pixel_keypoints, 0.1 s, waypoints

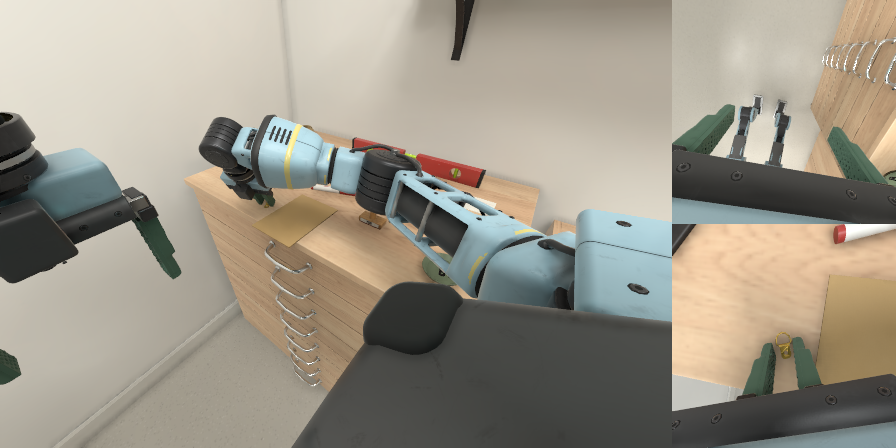R -183 -62 661, 12 43 90, 96 18 -21, 22. L -207 71 220, 0 79 62, 60 -49 63, 110. Camera 378, 0 -79 -62

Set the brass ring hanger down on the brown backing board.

R412413513422462498436466499 L146439501
